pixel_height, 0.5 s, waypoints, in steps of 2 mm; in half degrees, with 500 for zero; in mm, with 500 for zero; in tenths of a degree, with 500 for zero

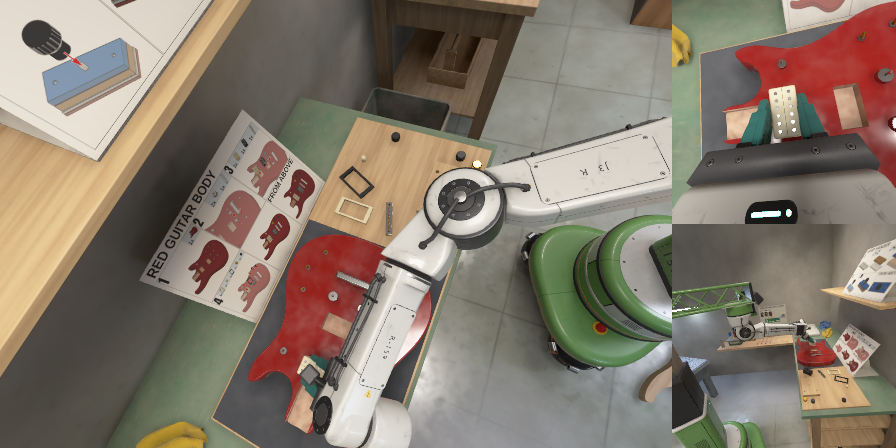R -176 723 -37, -62 73 28, 41 0 91, 37. Base. Camera 1678, -17 92 36, 98 18 0

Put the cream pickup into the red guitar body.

R314370474500500501463 B500500500
